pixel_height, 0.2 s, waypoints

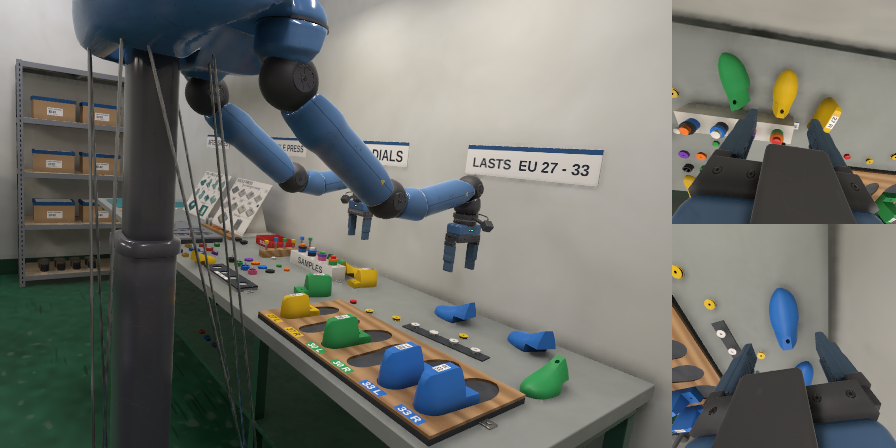R 380 277 1254, 0 100 0, 81 0 59, 85. L 107 276 1639, 0 100 0, 55 1 -83, 73. Base. Camera 436, 1 15 99, 100 -9 0

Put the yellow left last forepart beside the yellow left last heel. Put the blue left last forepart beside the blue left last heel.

R458266156 L357234157 B500500500
